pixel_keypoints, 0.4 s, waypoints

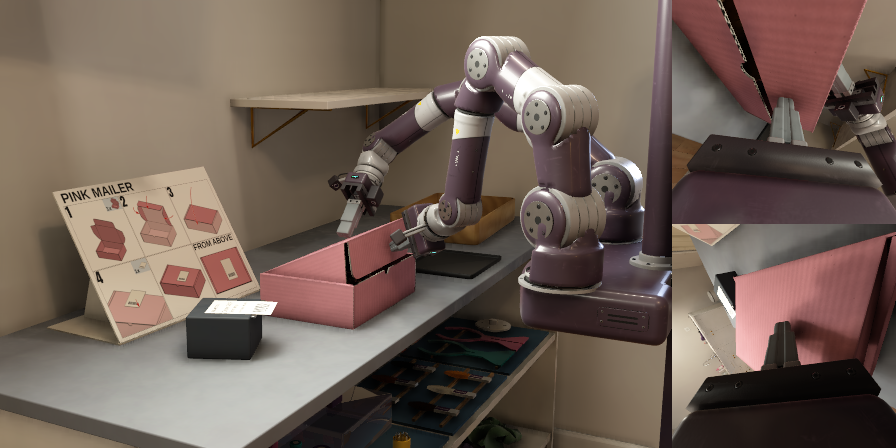R 20 15 1807, -36 82 -45, 35 56 75, 0. L 128 43 1736, -44 32 84, -24 -94 23, 0. Base. Camera 1303, 0 -98 -19

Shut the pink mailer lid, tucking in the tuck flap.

R528448500509511500512519500 L590510500558531500560545500 B500500500
